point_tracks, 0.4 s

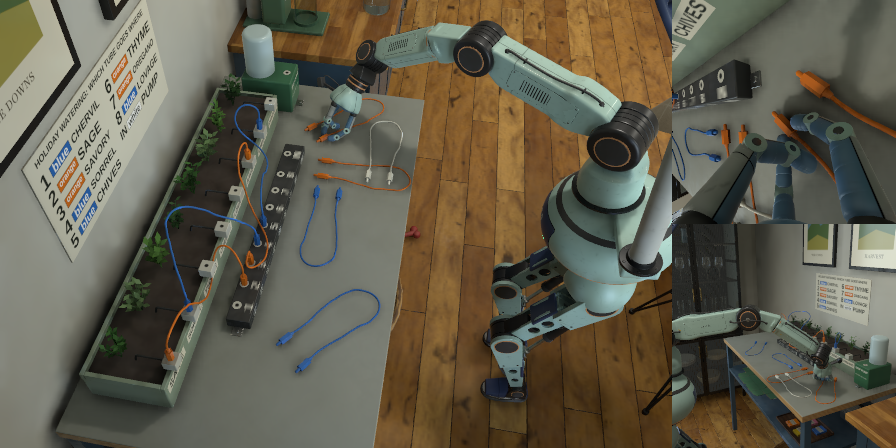R -28 -261 1809, -52 79 32, 60 7 80, 25, tips 0 26 109, 15 9 146, -15 8 147. Base. Camera 2072, 1 -64 -77
0: (347.2, 96.6, 1.771)
1: (320.3, 130.7, 1.792)
2: (329.8, 133.6, 1.827)
3: (0.000, 0.026, 0.109)
4: (0.015, 0.009, 0.146)
5: (-0.015, 0.008, 0.147)
base: (0.000, 0.000, 0.000)

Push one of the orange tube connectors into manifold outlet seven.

0: (347.2, 97.1, 1.772)
1: (320.3, 131.2, 1.793)
2: (329.8, 134.1, 1.829)
5: (-0.015, 0.009, 0.147)
